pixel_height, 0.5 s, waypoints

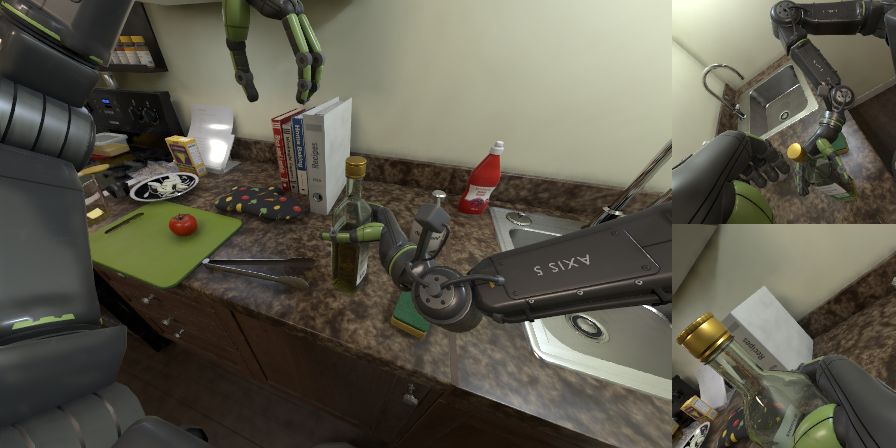R 8 254 337, -87 18 45, 46 -1 89, 91, tips 16 -4 125, 21 102 125, 4 102 125, -13 102 122, -28 101 104. L -79 45 345, 1 100 -1, -98 1 19, 56, tips 15 -11 124, 21 -82 125, 4 -82 125, -13 -83 121, -28 -85 109. Head 20 38. Camera 422, 0 62 79, 100 0 0

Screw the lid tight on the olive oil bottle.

R357223171500500500505t499494499i500500500m500500500r500500500l500500500 L276090377500500500501t500500500i500500500m501500500r500500500l500500500 E500500
